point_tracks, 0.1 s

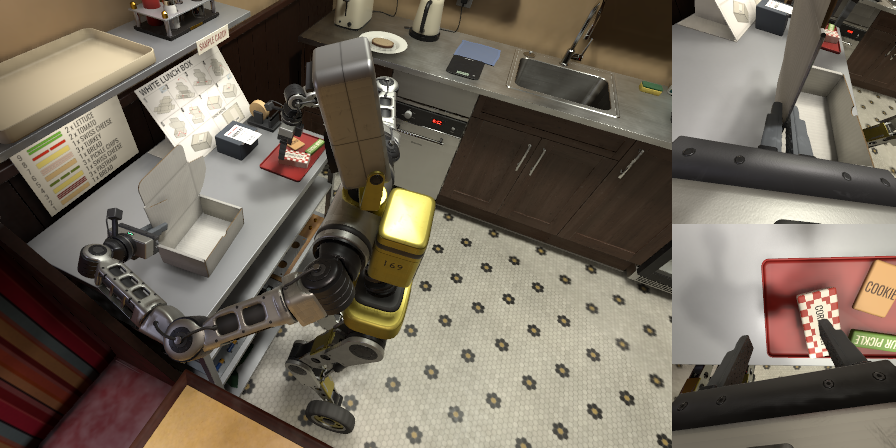R -178 -265 1319, -25 61 75, 20 -73 66, 80. L -475 7 1015, 27 -36 89, 94 30 -16, 6. Base. Camera 938, 9 -65 -75
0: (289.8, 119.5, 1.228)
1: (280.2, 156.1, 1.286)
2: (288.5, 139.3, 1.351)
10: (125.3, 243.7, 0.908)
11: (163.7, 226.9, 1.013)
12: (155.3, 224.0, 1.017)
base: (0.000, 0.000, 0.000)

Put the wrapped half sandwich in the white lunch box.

0: (300.9, 115.7, 1.266)
1: (291.0, 151.3, 1.324)
2: (298.1, 134.8, 1.389)
10: (125.3, 243.7, 0.908)
11: (162.8, 226.6, 1.013)
12: (156.2, 224.3, 1.016)
